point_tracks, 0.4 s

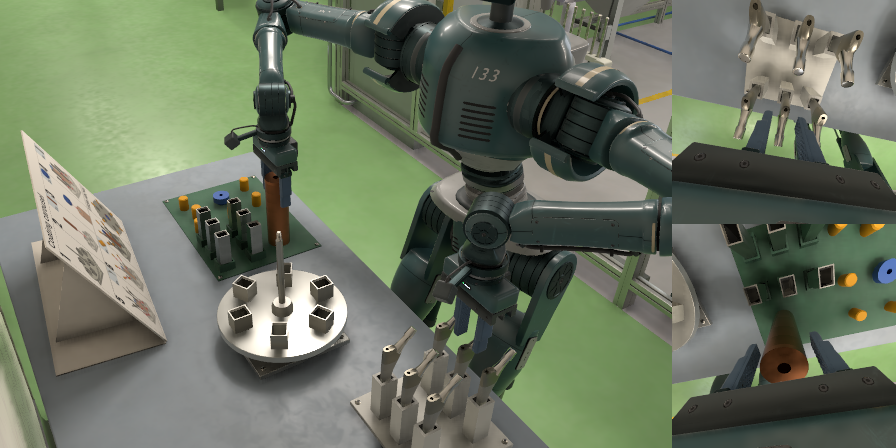R -123 -67 1435, -1 82 57, -51 -50 70, 70. L 202 167 1035, -1 82 57, -51 -49 70, 33. Base. Camera 895, 1 -82 -57
0: (273.2, 139.6, 1.366)
1: (285.5, 201.3, 1.403)
2: (266.2, 181.2, 1.466)
10: (480.2, 271.6, 0.967)
11: (458.2, 323.9, 1.053)
12: (481.1, 345.2, 1.016)
base: (0.000, 0.000, 0.000)

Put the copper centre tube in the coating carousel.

0: (273.2, 139.5, 1.366)
1: (280.7, 196.2, 1.418)
2: (270.7, 185.7, 1.451)
